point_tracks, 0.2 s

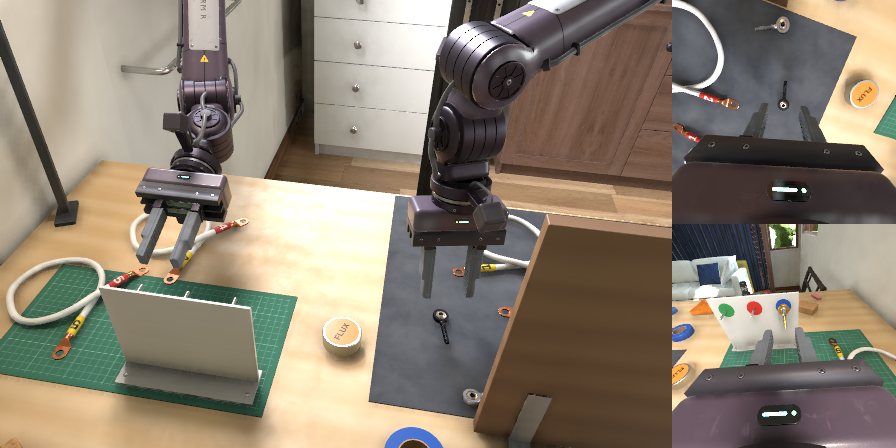R -216 37 652, -14 80 -58, -99 -11 9, 32. L 144 81 682, -1 89 46, -100 2 -5, 44. Camera 555, 2 -77 -63
0: (190.0, 180.4, 0.722)
1: (180.6, 255.8, 0.650)
2: (140.5, 250.8, 0.654)
10: (457.2, 201.5, 0.627)
11: (421.9, 285.9, 0.680)
12: (470.9, 284.8, 0.684)

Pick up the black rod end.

0: (190.5, 180.2, 0.722)
1: (181.2, 255.5, 0.649)
2: (141.0, 250.6, 0.654)
10: (455.8, 209.3, 0.633)
11: (420.6, 292.6, 0.686)
12: (469.2, 291.6, 0.690)
